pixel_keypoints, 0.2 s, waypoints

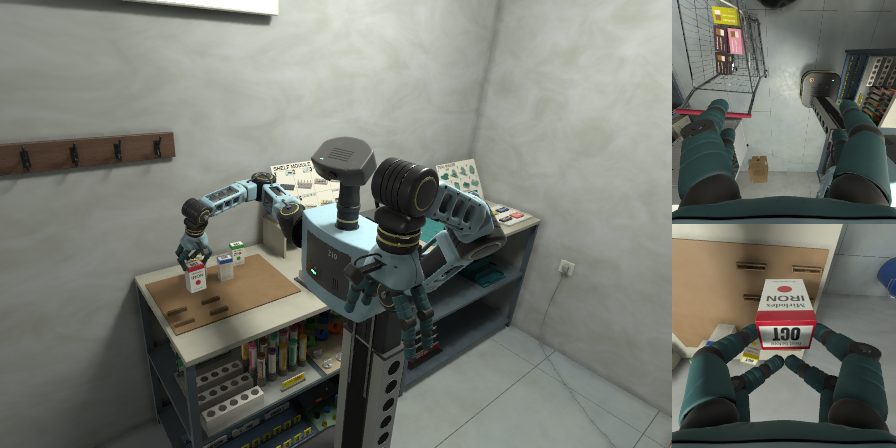R -496 128 1425, -26 76 60, -75 23 -62, 49, tips 19 -31 131, 19 35 131, -19 8 126, -19 -7 126. L 78 152 632, -6 91 41, -62 -35 70, 112, tips 19 66 131, 19 -66 131, -19 -66 131, -19 66 131. Base. Camera 969, 6 -91 -40

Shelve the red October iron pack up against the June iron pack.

R360514501365549497350556504t500518496i500472493m500499499r500500500 L560541503522613502582679502 B480500500
